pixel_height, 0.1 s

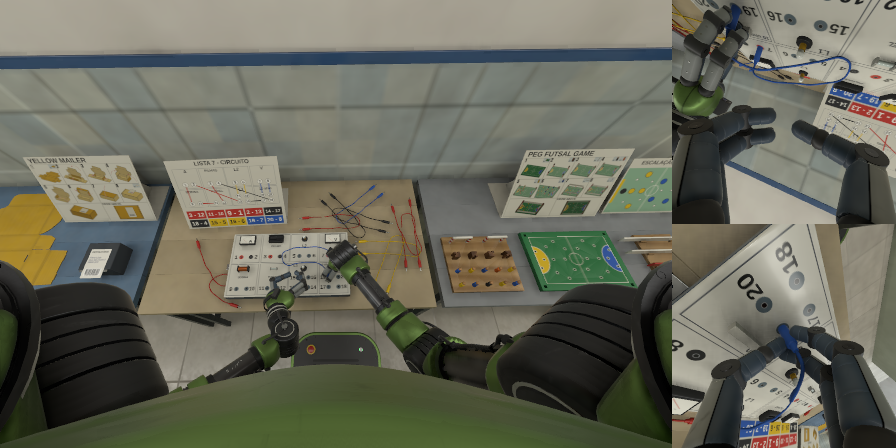R -29 944 294, -35 92 -19, -37 -32 -87, 0, tips 0 -5 142, 12 15 146, -12 0 142. L -142 849 264, 27 40 88, -95 24 18, 15, tips 0 16 129, 12 -16 130, -12 -15 130. Base. Head 0 62. Camera 1005, 0 88 47, 100 0 0

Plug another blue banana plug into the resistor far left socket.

R327272058500500500500t500497500i500500500m500502500 L293272156500500500499t500500500i500501500m500500500 B500500500
